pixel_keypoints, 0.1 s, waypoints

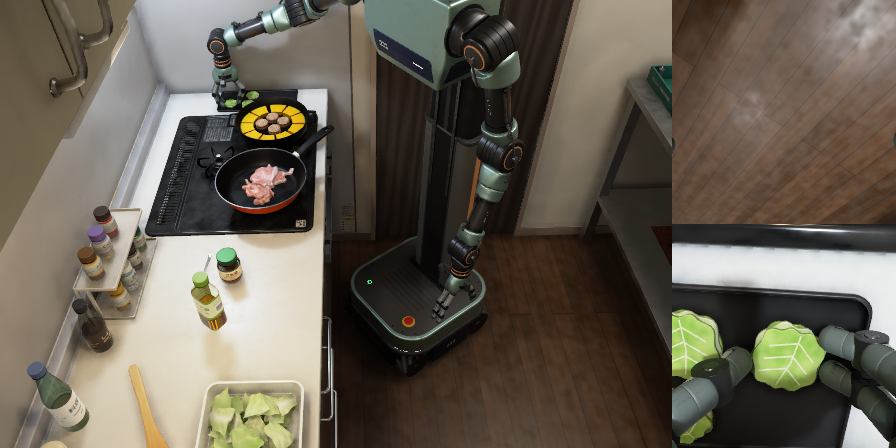R -384 -450 2126, 5 70 72, -99 10 -3, 39, tips 0 -28 145, 12 28 146, -12 29 147. L 375 261 1831, 2 79 62, 84 -35 42, 126, tips 0 75 145, 12 -74 147, -12 -74 147. Base. Camera 2063, -5 -70 -72

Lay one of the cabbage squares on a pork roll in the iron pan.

R385257485398301486386302486t500503500i500497499m500499500 L621581500634608500600636500 B500501500
